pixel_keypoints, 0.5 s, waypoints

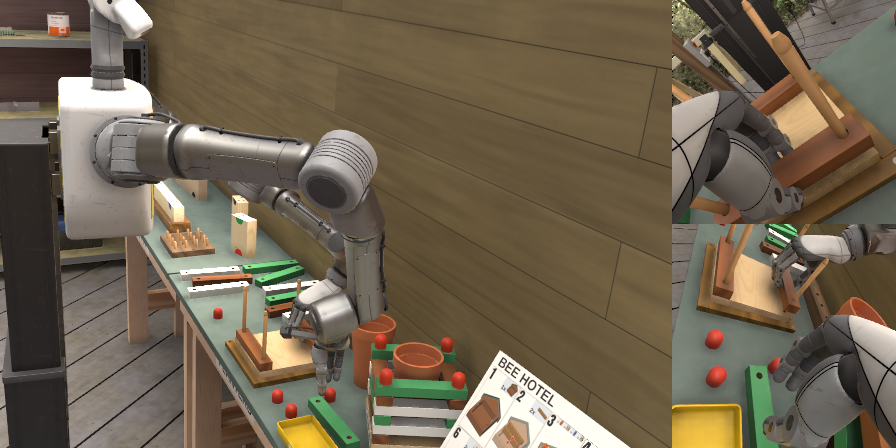R -28 329 1534, -7 94 33, 8 -32 94, 35, tips 14 25 134, 25 76 135, 6 76 135, -11 77 131. L -71 272 1850, -7 94 33, 91 -8 42, 27, tips 15 -29 134, 25 -72 136, 7 -72 135, -11 -72 131. Camera 926, 7 -94 -33

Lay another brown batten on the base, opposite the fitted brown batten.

R489656500484743502487724498t500500499i500500500m500500500r500500500 L473602503480664503460669502t500502499i500498500m500498500r500498500
